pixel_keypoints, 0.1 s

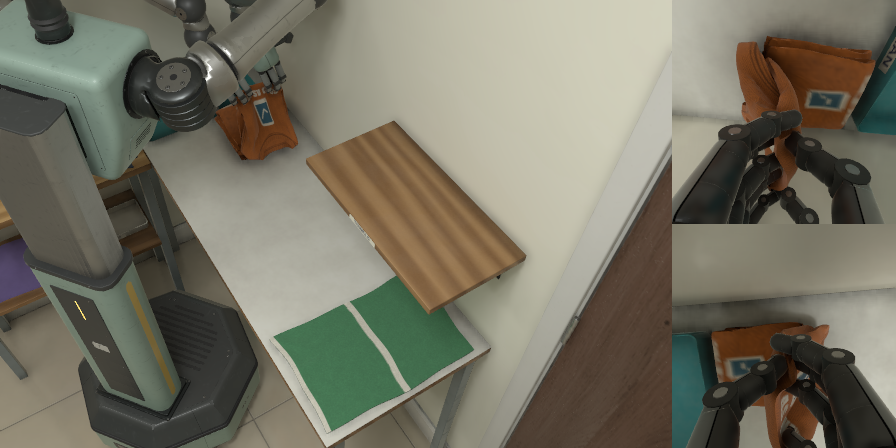R -173 -386 1805, 20 51 84, 52 67 -53, 1, tips 0 -5 144, 23 -3 144, 0 14 148, -23 1 145. L -258 -344 1777, 29 45 84, -54 -65 53, 4, tips 0 9 144, 23 6 143, 0 -13 147, -23 -2 146. Base. Camera 2130, 1 -62 -78

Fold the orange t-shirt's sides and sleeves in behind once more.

R422240506434286504436289506t500510495i500500500m500489496r500497499 L383264506401304504404309506t500491496i500500500m500507497r500504497 B500500500
